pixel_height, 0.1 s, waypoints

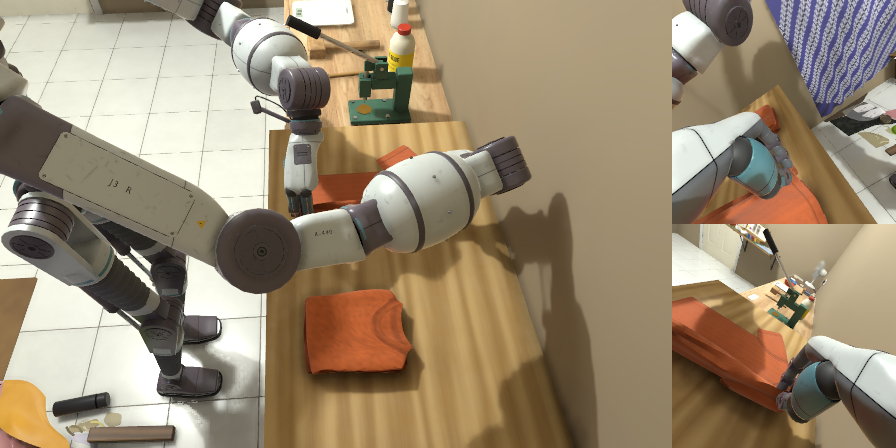R 250 835 703, 0 100 0, -7 0 100, 0, tips 21 52 151, 29 71 154, 5 68 152. L -76 834 680, 0 100 0, -7 1 100, 0, tips 22 -51 151, 31 -69 154, 6 -67 153. Base. Camera 922, 0 80 60, 100 0 0

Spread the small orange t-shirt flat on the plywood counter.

R449206073500499500500t504523490i500482493m501495497 L300214074500499500500t503476490i499519492m500505498 B500500500
